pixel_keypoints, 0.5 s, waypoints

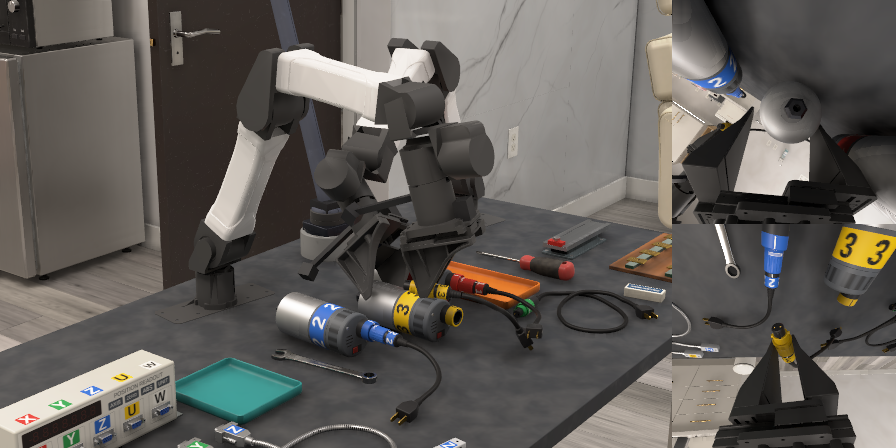R 122 86 1532, 26 95 19, 38 -28 88, 21. L 69 111 1721, 41 75 -53, 63 19 75, 75. Camera 661, -1 -95 -30

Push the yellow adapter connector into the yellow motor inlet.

R525457464547590469552579465
